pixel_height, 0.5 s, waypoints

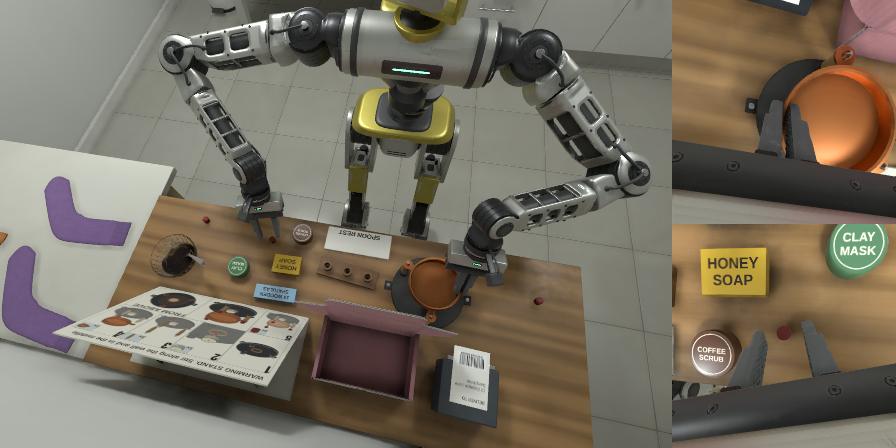R -236 844 347, 3 91 -41, -100 0 -8, 38. L 238 785 176, -11 90 -43, -97 -1 24, 6. Base. Camera 889, -6 91 40, 100 6 0

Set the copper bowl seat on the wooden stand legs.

R271236018500500500500 L460287106500500501494 B500500500
